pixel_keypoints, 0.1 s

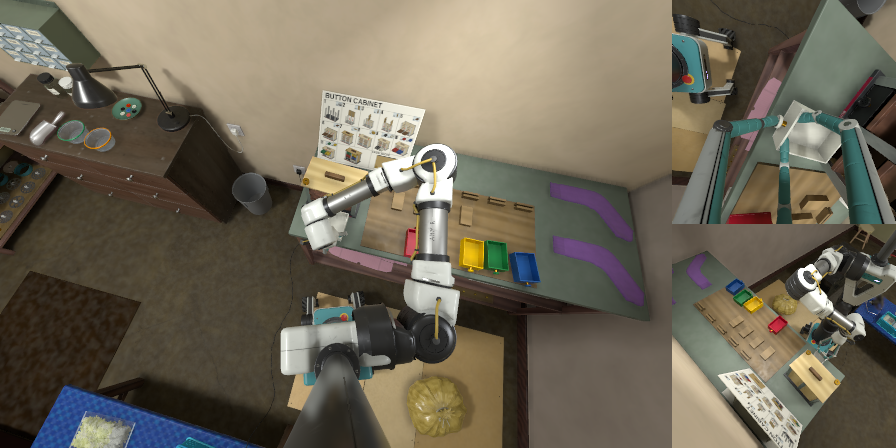R -18 57 1028, 9 8 99, 29 -95 5, 31, tips 0 -16 200, 22 13 200, -21 13 199. Base. Camera 1029, 0 -35 -94

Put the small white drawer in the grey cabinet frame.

R492516502494523503496511502t500513496i500491499m501491499 B500500500
